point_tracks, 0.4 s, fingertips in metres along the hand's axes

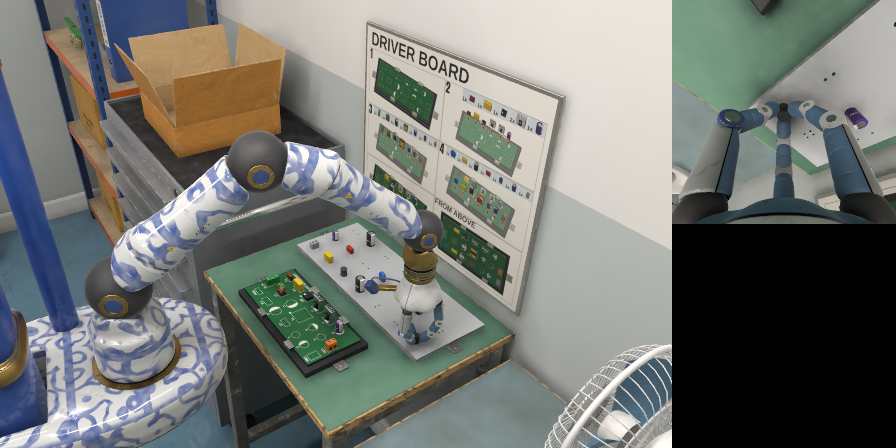R 160 221 1228, 2 83 55, 60 -45 66, 13, tips 0 -15 147, 12 7 148, -13 7 148. Base. Camera 879, -1 -84 -55
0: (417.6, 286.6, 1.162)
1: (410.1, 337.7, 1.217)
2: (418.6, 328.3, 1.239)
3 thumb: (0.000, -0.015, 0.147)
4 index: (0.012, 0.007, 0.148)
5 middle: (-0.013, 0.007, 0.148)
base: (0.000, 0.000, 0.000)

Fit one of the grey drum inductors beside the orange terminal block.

0: (417.7, 283.7, 1.158)
1: (411.9, 333.2, 1.218)
2: (417.0, 327.5, 1.231)
3 thumb: (0.000, -0.010, 0.145)
4 index: (0.007, 0.004, 0.145)
5 middle: (-0.007, 0.004, 0.144)
